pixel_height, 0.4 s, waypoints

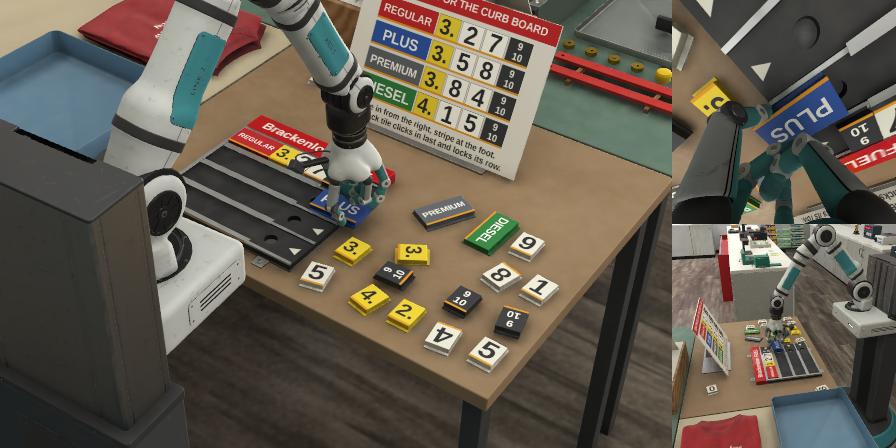R 31 1242 1576, 5 100 3, 60 -5 80, 53, tips 0 -36 149, -20 7 93, 19 27 147, -20 27 147, 13 4 121. Base. Camera 1280, 0 63 78, 100 0 0

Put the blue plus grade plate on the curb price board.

R352206036496499504485t500510497i500500501m498491497r502491497l502500498 B500500500
